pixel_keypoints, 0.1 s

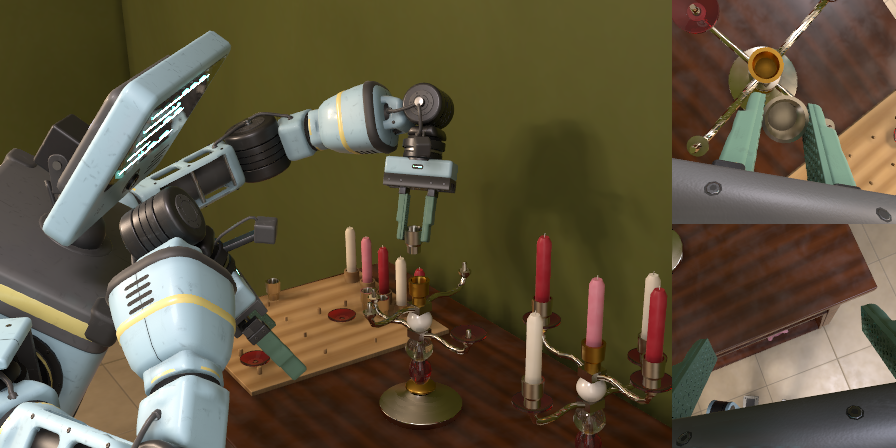R -69 142 1213, 57 67 47, 34 33 -88, 110. L 126 16 1664, -12 99 -5, -94 -10 33, 29. Base. Camera 928, -4 -93 -37

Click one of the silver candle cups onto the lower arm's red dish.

R378580500426643500458714500 L606415477585525476609529478 B500500500
